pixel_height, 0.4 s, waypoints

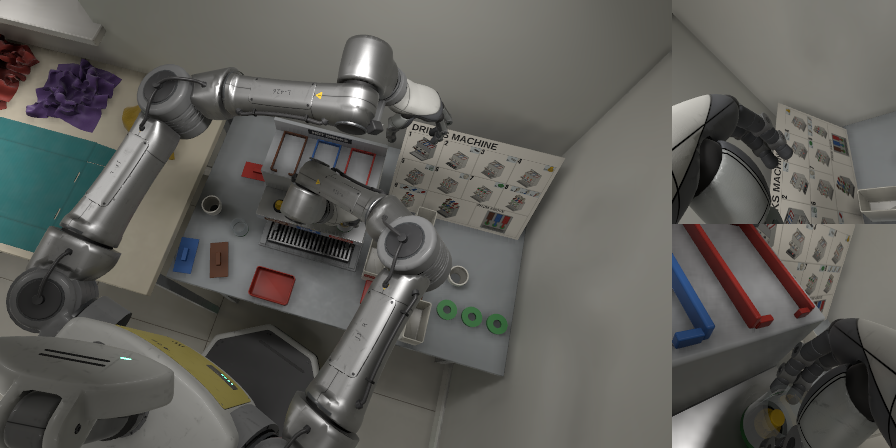R 23 1085 393, 0 100 -1, 97 0 24, 39, tips 14 22 134, 26 77 135, 7 78 135, -11 47 60. L 154 753 449, 0 100 0, -99 0 -11, 67, tips 12 -9 134, 26 -92 136, 7 -93 135, -11 -44 71. Base. Camera 1271, 0 94 33, 100 0 0

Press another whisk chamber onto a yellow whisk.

R344218188501499501488t500499500i500501500m501500500r500499500 L412136519501500500479t501481499i499509500m499509499r500500498 B500500499
